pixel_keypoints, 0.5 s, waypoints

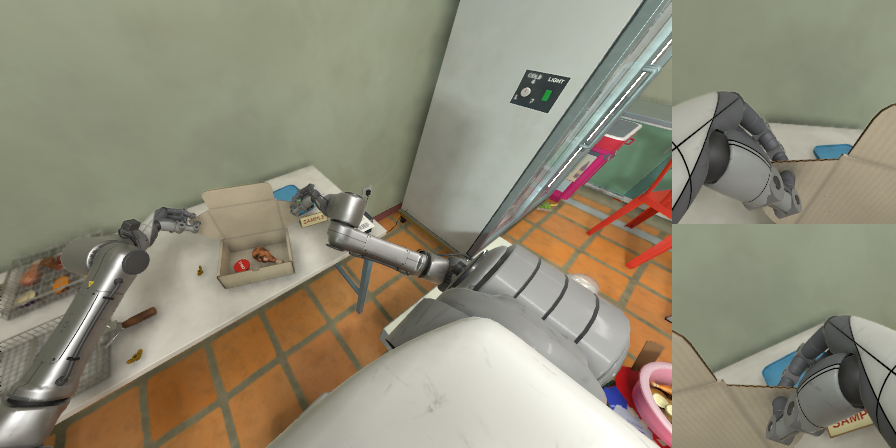R -140 -57 716, -82 35 46, 3 -77 64, 0, tips 18 42 122, 21 56 124, 7 47 76, -11 43 67. L -408 -4 665, 66 6 75, 54 65 -53, 0, tips 19 -44 122, 20 -59 124, 7 -47 75, -11 -44 66. Base. Head -39 46. Camera 646, 0 -69 -72

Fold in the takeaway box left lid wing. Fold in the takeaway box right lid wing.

R485458471455480486457474486t501509496i501491495m500500494r500501494 L311502471363505486361498484t501490496i501509495m500500495r500499495 B500500500 E501500
